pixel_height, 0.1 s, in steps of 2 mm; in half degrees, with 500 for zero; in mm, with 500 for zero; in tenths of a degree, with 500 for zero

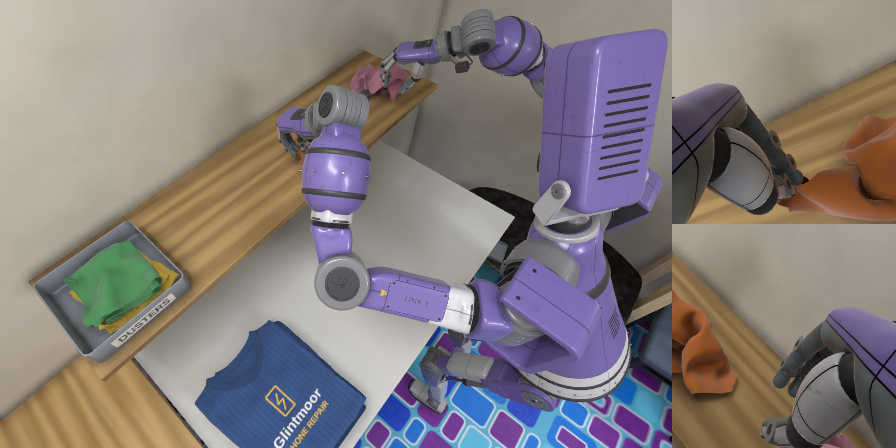R 150 561 804, -30 95 9, -90 -31 30, 28, tips 15 25 125, 21 68 126, 4 69 125, -13 69 121. L -79 569 596, -7 99 16, 83 15 -55, 0, tips 12 -41 123, 21 -46 124, 4 -51 126, -12 -47 122. Base. Camera 1826, 0 83 56, 100 0 0

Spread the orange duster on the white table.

R393084633500500500501t500500500i500500500m500500500 L296143639501511500501t509463477i496524486m501516491r500499500
